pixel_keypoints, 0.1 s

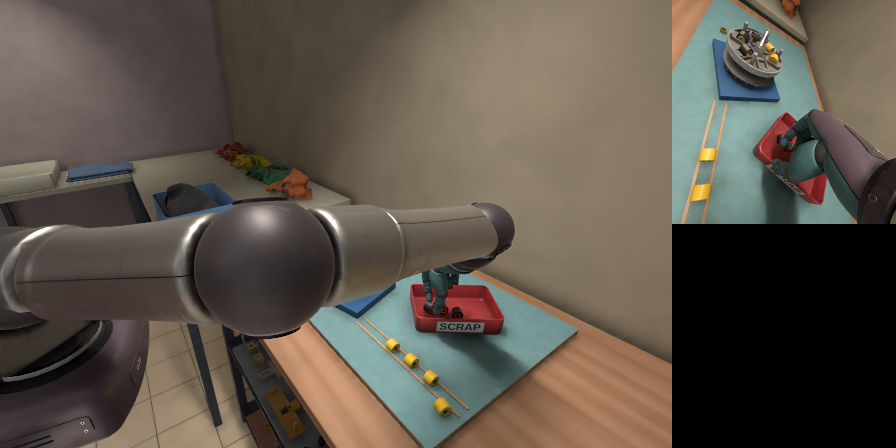R 190 153 670, 4 91 40, -11 -40 91, 12, tips 15 28 125, 15 66 125, 6 43 73, -10 41 66, -21 40 59. Base. Camera 502, -3 -91 -41

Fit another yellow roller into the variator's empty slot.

R580547461580636468572623460t500499500i499500500m500500500r500500500l500500500 B500500500
